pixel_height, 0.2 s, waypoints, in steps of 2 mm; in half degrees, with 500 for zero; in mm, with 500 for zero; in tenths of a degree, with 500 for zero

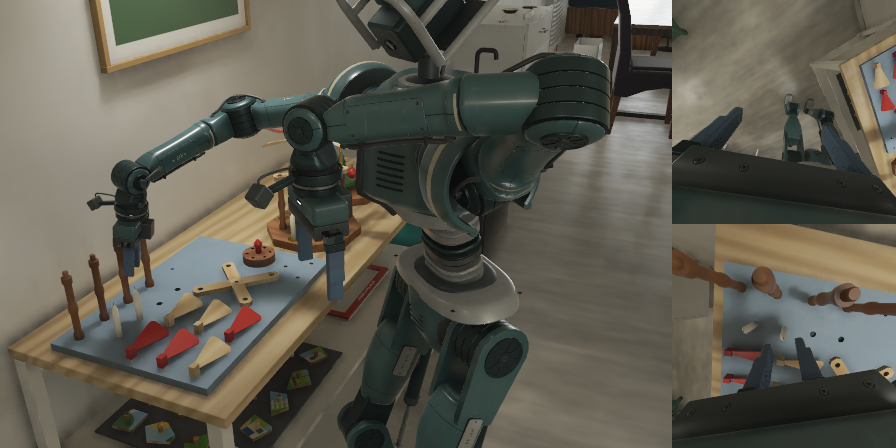R -462 701 1303, -14 99 0, 2 0 100, 31. L -34 455 821, 0 100 0, -36 0 93, 110. Base. Camera 1613, -1 42 91, 100 3 0

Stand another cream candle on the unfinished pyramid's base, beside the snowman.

R131269452 L319269579 B500500500
